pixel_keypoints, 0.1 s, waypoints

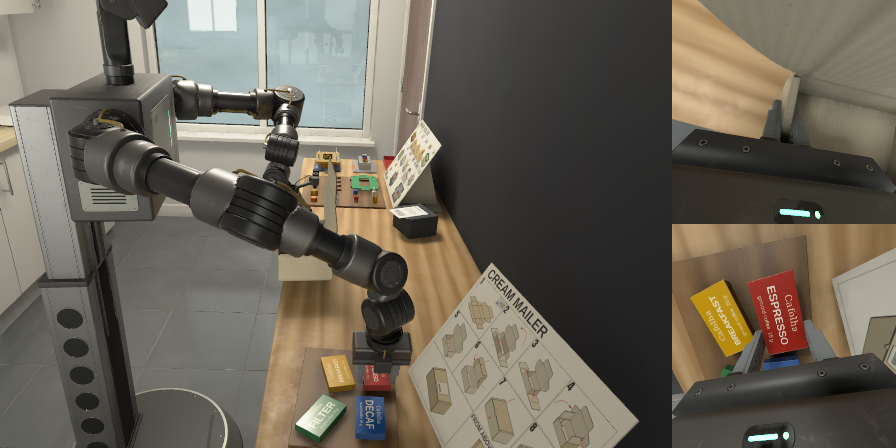R 83 313 1038, -4 76 65, 100 3 4, 54. L -72 24 1526, 46 78 42, 11 42 -90, 9. Base. Camera 746, 4 -91 -41

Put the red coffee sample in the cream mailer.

R545657493522712493555713493 L455462500475511502475507497 B500500500
